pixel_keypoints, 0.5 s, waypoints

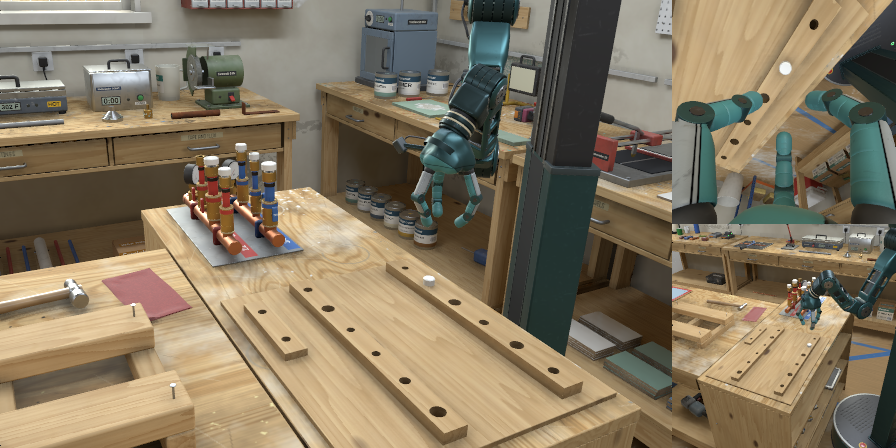R 194 -15 1190, -3 93 37, 84 -18 52, 50, tips 0 -33 152, 29 17 153, -29 17 152. Base. Camera 594, 3 -93 -37

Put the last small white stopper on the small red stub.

R611392499589492498620482500i501501499m499501500 B500500475
